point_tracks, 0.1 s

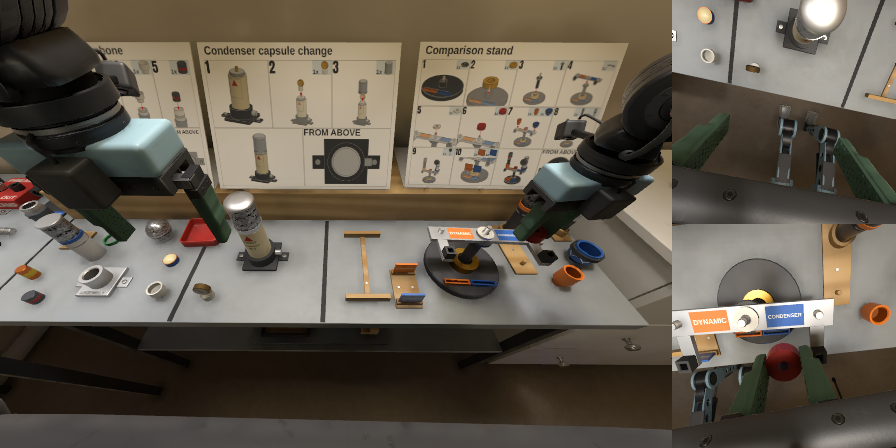R 330 12 372, 0 65 76, 99 -8 6, 32. L -195 7 264, 0 66 75, 100 1 -1, 110. Base. Head 1 49. Camera 465, 0 -66 -75
0: (597.6, 170.2, 0.281)
1: (518.9, 231.6, 0.370)
2: (548.3, 229.1, 0.373)
10: (84.0, 130.0, 0.174)
11: (224.6, 229.5, 0.263)
12: (115.6, 228.1, 0.265)
base: (0.000, 0.000, 0.000)
head: (0.018, 0.851)

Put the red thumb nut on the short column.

0: (552.9, 160.8, 0.305)
1: (497.5, 220.3, 0.394)
2: (507.0, 218.1, 0.398)
10: (84.1, 130.1, 0.175)
11: (224.5, 229.4, 0.264)
12: (115.8, 228.1, 0.266)
head: (0.021, 0.850)
